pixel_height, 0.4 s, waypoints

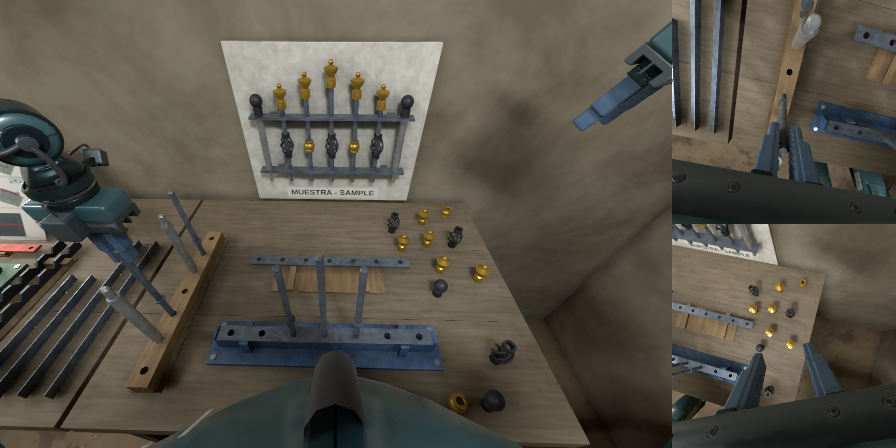R 376 145 379, -18 91 37, 91 0 42, 44. L -353 334 282, 0 100 1, 100 0 -3, 11. Base. Head 0 43. Camera 564, 0 69 73, 100 0 0

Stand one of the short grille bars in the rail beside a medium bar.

R597116419 L120226293500499501489
